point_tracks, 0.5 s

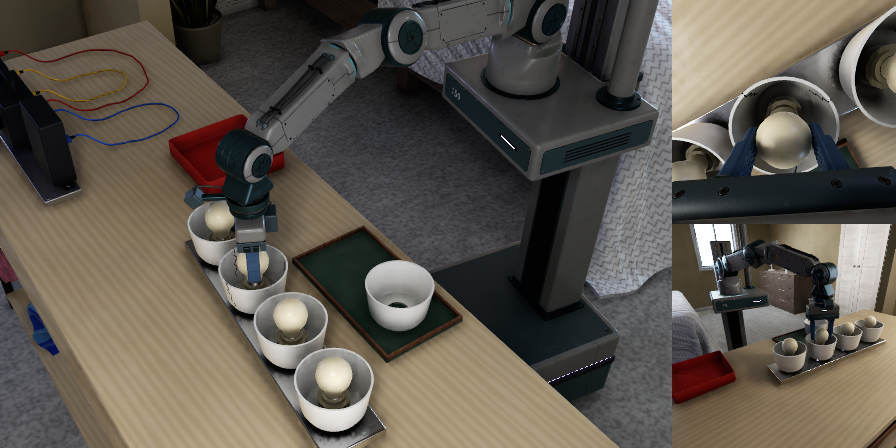R -142 66 1421, 0 76 65, -12 -64 76, 55. Camera 1087, 0 -76 -65
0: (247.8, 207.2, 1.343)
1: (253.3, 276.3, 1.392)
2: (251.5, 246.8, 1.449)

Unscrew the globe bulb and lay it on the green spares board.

0: (246.6, 204.3, 1.341)
1: (259.9, 270.9, 1.395)
2: (242.2, 247.0, 1.441)
